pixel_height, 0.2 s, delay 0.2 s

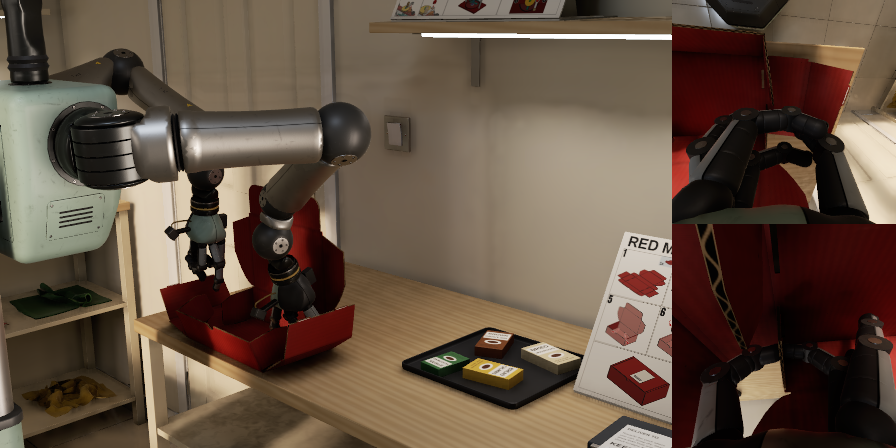R -73 645 1702, 25 93 27, -67 -3 74, 0, tips 0 -11 128, 23 87 141, 0 4 131, -23 83 143. L -303 563 1869, -10 99 11, -64 -15 75, 36, tips 0 3 141, 23 22 101, 0 -51 146, -23 23 110. Base. Camera 685, -1 24 97, 100 3 0

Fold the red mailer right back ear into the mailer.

R308337036499500500500t500515494i500500500m500471467r500505496 L201274121501500501495t500495493i500499497m500500500r500500490 B500500500
